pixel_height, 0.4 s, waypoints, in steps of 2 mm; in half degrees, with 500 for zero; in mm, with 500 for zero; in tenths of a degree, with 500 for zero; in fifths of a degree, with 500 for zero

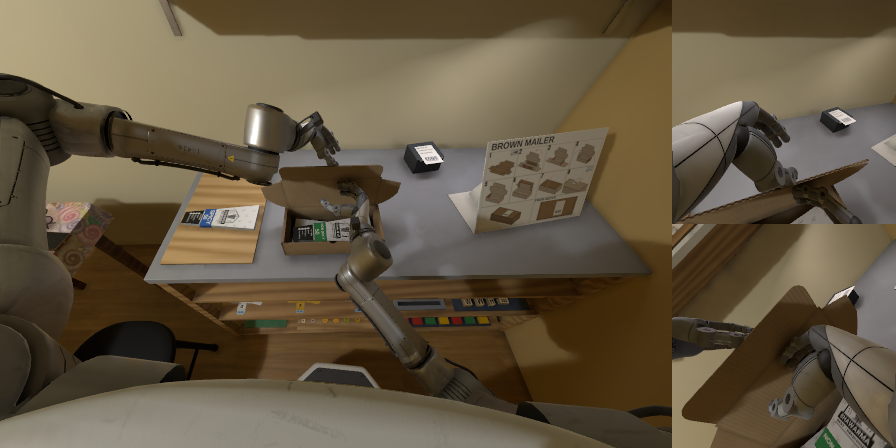R -7 478 469, -76 14 64, 65 0 76, 60, tips 12 12 134, 25 87 135, 6 89 136, -12 90 131. L -4 397 530, 57 82 6, 4 5 -100, 42, tips 14 -23 134, 25 -81 135, 6 -82 135, -11 -82 131. Base. Head 5 53. Camera 1491, 0 80 60, 100 0 0

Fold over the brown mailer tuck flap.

R332194503500500500502t500500500i500504501m500501500r500499500 L335170534496500500505t499506501i500501500m500500500r500500500 B500500500 E501500
